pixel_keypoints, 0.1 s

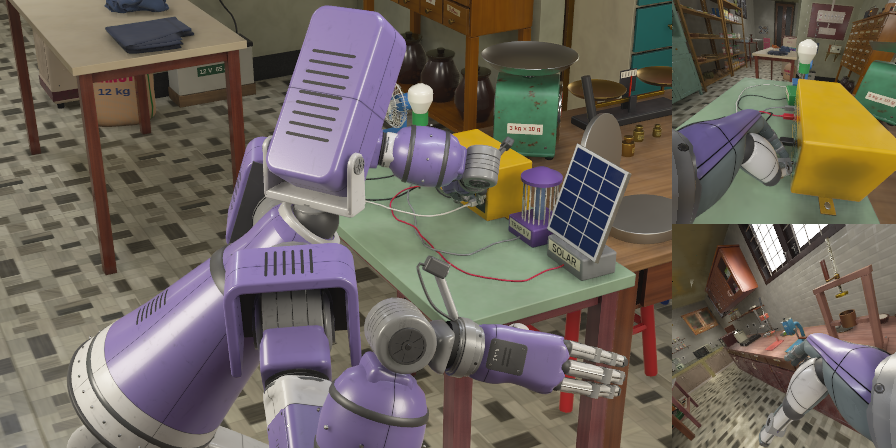R 272 151 1267, 62 15 77, 75 15 -64, 96, tips 15 -12 123, 21 106 124, 4 106 125, -13 107 122. L 298 -54 2322, 44 51 74, 72 29 -63, 0, tips 14 -39 123, 16 -60 125, 7 -45 63, -10 -43 55. Base. Camera 1030, -3 -90 -44

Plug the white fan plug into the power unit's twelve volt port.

R682683500 L615414503641463501634459502t499500500i501500500m500500500r500500500
